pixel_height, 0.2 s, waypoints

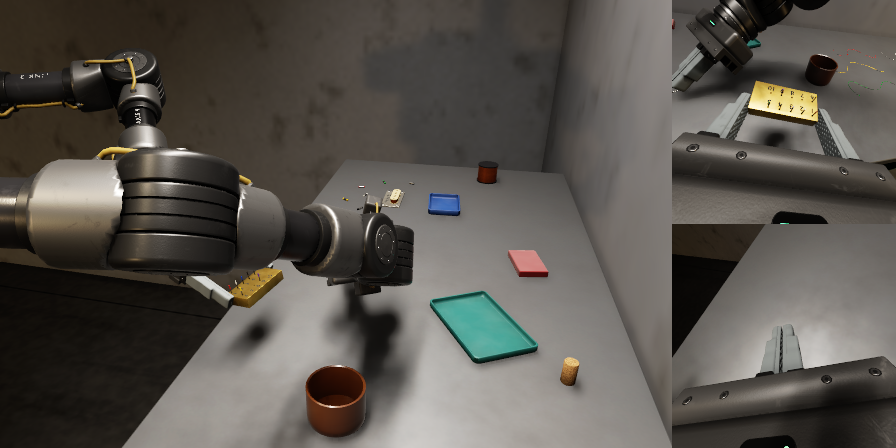R 16 440 753, -21 57 80, 97 0 26, 1. L -136 390 639, 82 35 -46, -51 5 -86, 80. Camera 472, -1 42 91, 100 1 0

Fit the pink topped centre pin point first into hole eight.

R346274037471505492504 L244280083500500500490
